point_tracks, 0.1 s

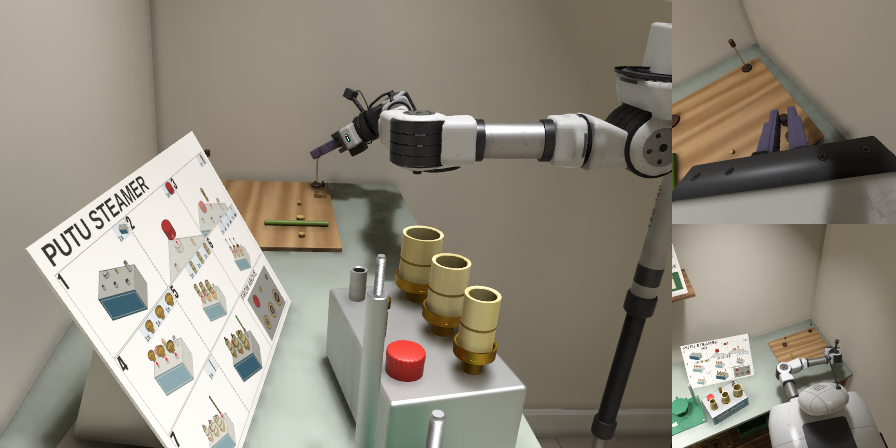R -43 -168 1432, -82 37 45, 33 -33 88, 12. Camera 473, 6 -93 -37
0: (359.4, 129.3, 1.378)
1: (314.4, 153.1, 1.418)
2: (319.2, 150.0, 1.446)

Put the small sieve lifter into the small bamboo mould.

0: (360.5, 116.7, 1.357)
1: (315.8, 140.7, 1.401)
2: (318.8, 138.8, 1.419)
